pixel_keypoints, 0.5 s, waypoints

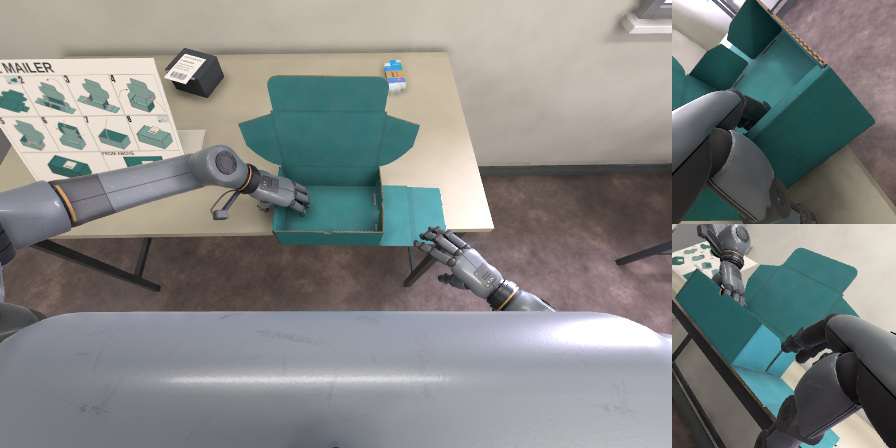R 221 82 662, -44 -13 89, -51 -78 -37, 96, tips 16 -13 122, 29 106 124, 6 107 125, -18 107 121. L -134 -39 747, -3 29 96, -100 -2 -3, 78, tips 17 1 124, 28 -93 125, 6 -94 125, -17 -94 121. Base. Head 0 65. Camera 1484, 0 -42 -91

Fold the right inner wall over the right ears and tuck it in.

R645611553610603547598547548t500501501i500500500m500500500r500499500 L442448524427480515468481517t500500500i500498500m500500500r500500500 B500500500
